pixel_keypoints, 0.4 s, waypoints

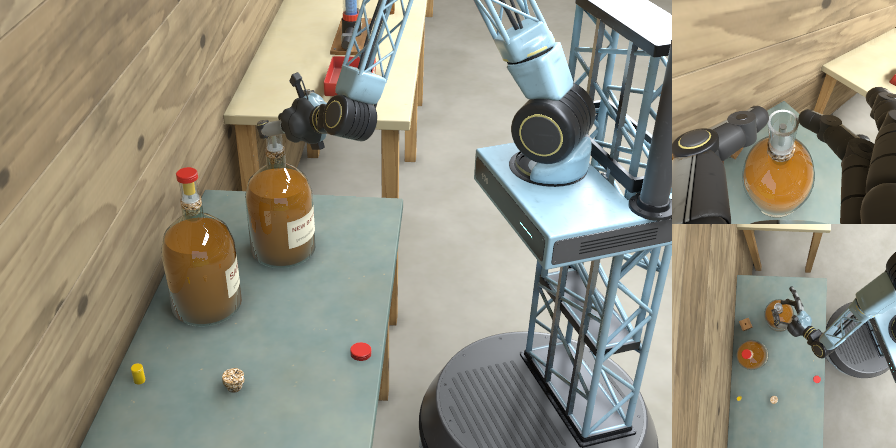R -135 -229 1908, -59 -8 81, 76 -40 51, 33, tips 0 -29 175, 30 95 176, 0 27 177, -30 96 176. Camera 1254, -3 -82 -57

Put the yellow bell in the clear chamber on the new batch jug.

R458351464415364463438349468t500494500i500527483m500505501r500523485
